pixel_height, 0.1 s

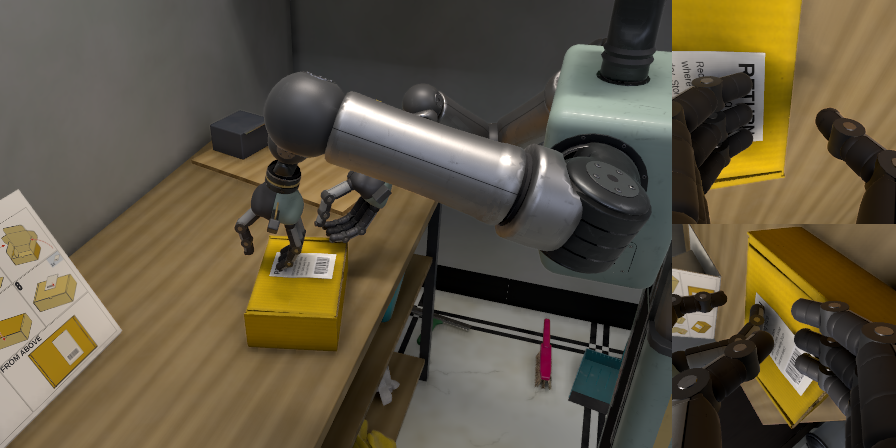R -27 680 1069, -73 64 -25, 60 77 21, 14, tips 0 -17 145, 23 14 146, 0 15 147, -23 15 147. L -139 699 1009, -24 97 3, -96 -25 10, 46, tips 0 33 145, 23 -31 146, 0 -31 147, -23 -30 147. Base. Camera 799, -1 54 84, 100 2 0

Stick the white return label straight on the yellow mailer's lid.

R327229105500499499501t500500500i500500500m500500500r500500500 L267256089500500501507t500500500i500489501m500492502r500493502
